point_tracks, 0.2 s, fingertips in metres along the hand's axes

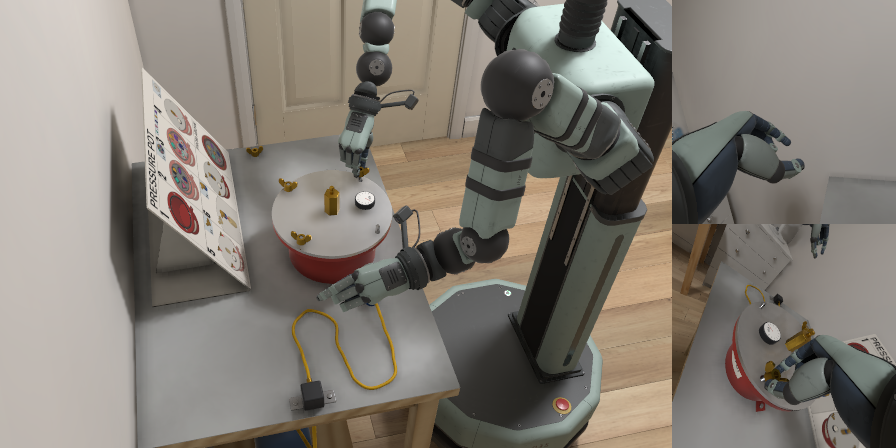R 45 -110 1423, 0 75 67, -42 61 -67, 6, tips 14 25 104, 13 50 106, 6 38 54, -9 36 48. L -10 105 1060, -82 37 44, 43 -10 90, 13, tips 13 -21 104, 13 -58 105, 6 -37 62, -8 -34 55. Base. Camera 1101, 0 -69 -73
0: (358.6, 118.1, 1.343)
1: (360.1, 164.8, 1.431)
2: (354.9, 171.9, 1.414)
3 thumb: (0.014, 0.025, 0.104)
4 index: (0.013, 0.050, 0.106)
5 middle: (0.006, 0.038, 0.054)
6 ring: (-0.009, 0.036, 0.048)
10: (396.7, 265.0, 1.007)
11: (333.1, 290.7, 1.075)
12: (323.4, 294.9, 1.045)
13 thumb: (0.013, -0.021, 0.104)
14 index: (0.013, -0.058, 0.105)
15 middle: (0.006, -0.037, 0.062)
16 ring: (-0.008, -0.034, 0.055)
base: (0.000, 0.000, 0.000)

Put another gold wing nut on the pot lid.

0: (358.5, 122.0, 1.349)
1: (359.4, 169.0, 1.436)
2: (355.4, 174.5, 1.422)
3 thumb: (0.015, 0.032, 0.102)
4 index: (0.015, 0.042, 0.103)
5 middle: (0.005, 0.038, 0.053)
10: (396.8, 265.1, 1.007)
11: (333.3, 290.8, 1.075)
12: (323.4, 295.1, 1.044)
13 thumb: (0.012, -0.021, 0.104)
14 index: (0.013, -0.057, 0.105)
15 middle: (0.005, -0.037, 0.062)
